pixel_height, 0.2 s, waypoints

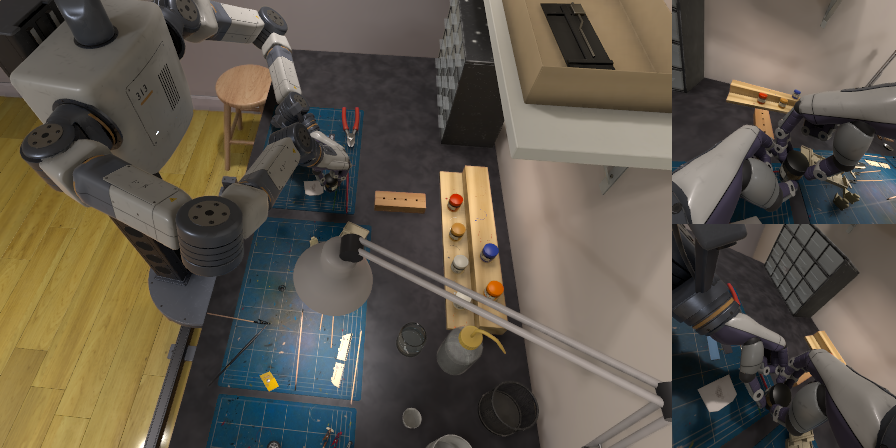R -15 839 689, 0 100 -1, 85 1 53, 27, tips 14 27 124, 24 68 125, 6 69 125, -10 42 56, -22 42 51. L -14 866 699, 0 55 -84, -100 0 0, 14, tips 15 -27 124, 15 -66 125, 7 -45 63, -10 -43 56, -22 -42 51. Base. Camera 958, 0 84 55, 100 0 0

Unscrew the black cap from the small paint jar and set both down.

R330177119501467500485t504537484i497480493m499481492r500500500l501499501 L330180092500503499487t503462483i508537481m500500500r500500500l500500500
